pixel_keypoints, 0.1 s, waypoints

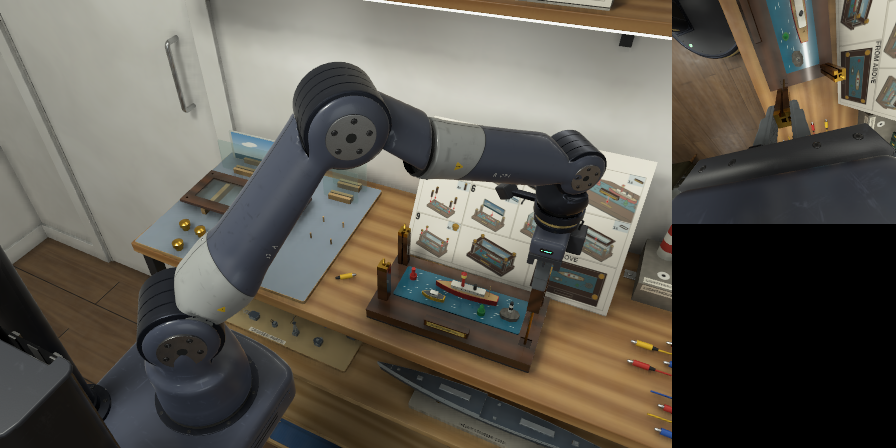R 330 85 904, 6 75 66, 45 -61 65, 20. Base. Camera 877, -6 -75 -66

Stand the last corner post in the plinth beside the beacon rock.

R713519527698604532700592517 B500500500
